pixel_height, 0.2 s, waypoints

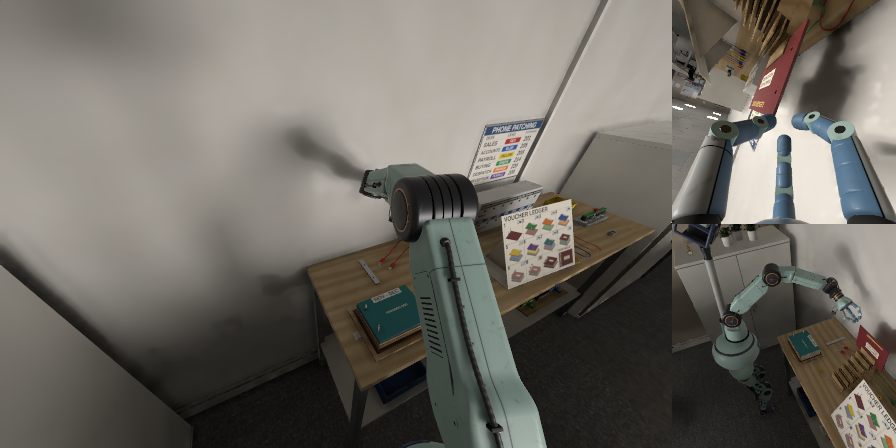R 284 413 768, 68 49 54, -57 -11 81, 21, tips 0 -19 146, 16 9 146, -16 10 146. Base. Camera 738, 0 57 82, 100 0 0

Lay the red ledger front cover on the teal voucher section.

R410198322500500500501i500500500m499499500
